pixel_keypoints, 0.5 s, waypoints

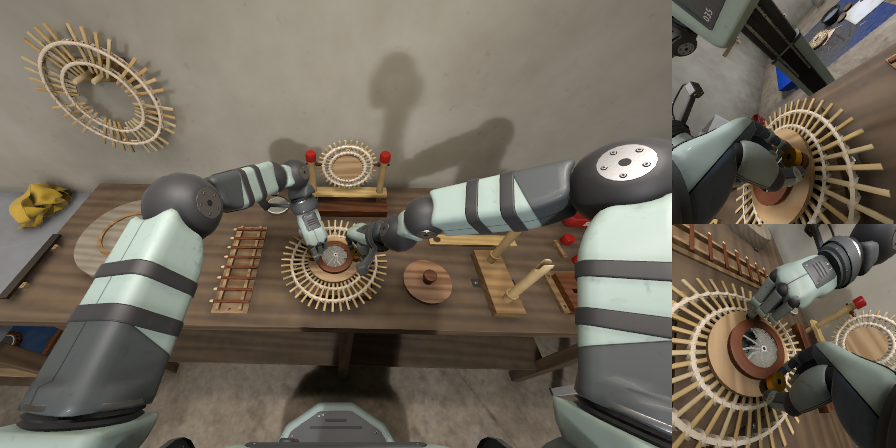R 52 74 675, 1 64 77, -58 -63 52, 13, tips 13 22 104, 13 58 105, 6 37 62, -8 34 55. L -60 72 682, 1 64 77, -47 -68 57, 12, tips 13 -22 104, 13 -56 105, 6 -36 62, -8 -34 55. Base. Head 0 50. Camera 648, 0 -63 -77

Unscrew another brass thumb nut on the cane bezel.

R523496500522545505519536496t501511498i502488497m500500497r500500498 L473496498475536493476546502t501490497i501510497m500500495r500500497 B500500500 E501500
